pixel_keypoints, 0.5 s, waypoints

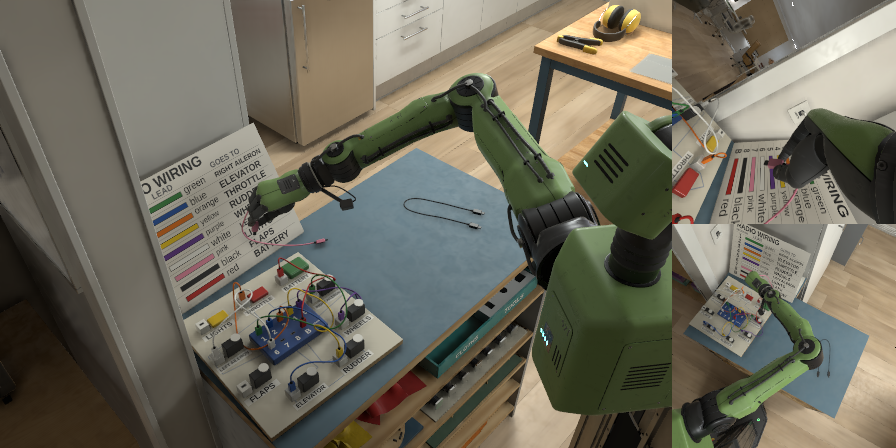R -167 -6 1318, -56 51 65, -72 8 -69, 1, tips 16 35 124, 16 57 126, 7 45 62, -10 43 56. Base. Camera 1941, -4 -75 -66

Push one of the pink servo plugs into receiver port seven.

R457484465431505479425507483t500510497i502489496m500499500r500500499
